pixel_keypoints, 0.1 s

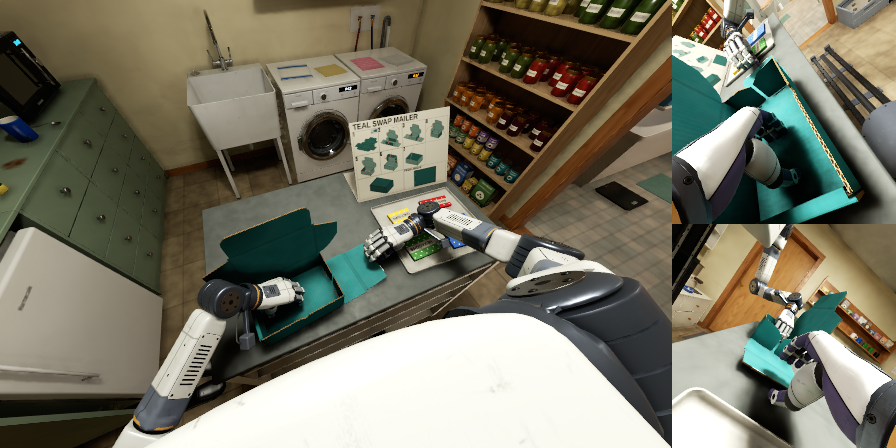R 134 110 729, -56 71 42, -67 -10 -74, 50, tips 15 15 124, 21 79 125, 4 80 125, -13 80 122, -27 82 109. L -143 243 651, 0 60 80, -87 39 -29, 57, tips 14 -10 124, 21 -82 125, 4 -82 125, -12 -83 122, -28 -86 109. Base. Head -23 53. Camera 683, 0 -61 -80

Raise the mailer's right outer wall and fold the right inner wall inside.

R564511499543549494534549504t500500500m500500500r500500500l499500500 L442604515440634514460617510t501498500i500498500m500499501r500500500l500500500 B500500500 E499500
